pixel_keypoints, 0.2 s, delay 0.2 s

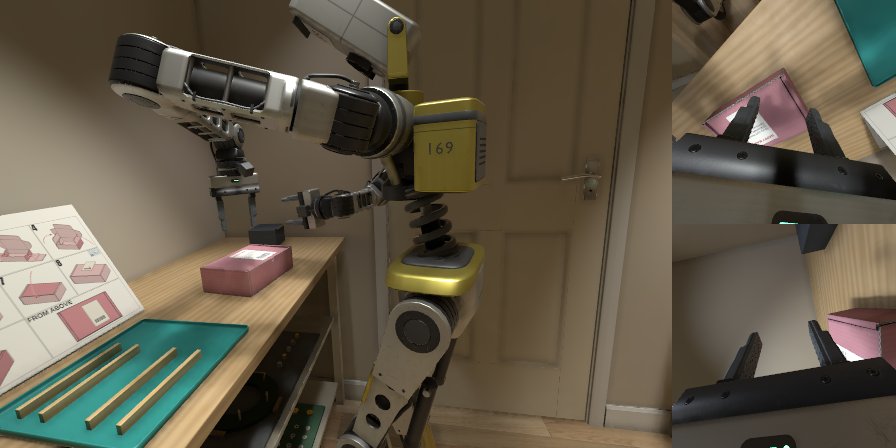R -149 -40 1023, -80 5 60, 18 97 16, 60. L -240 -1 813, 6 98 21, -90 14 -42, 60. Base. Camera 1141, -6 -98 -20

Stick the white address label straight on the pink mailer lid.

R481475500449460501454498500 L397425499386502498419495498 B500500500
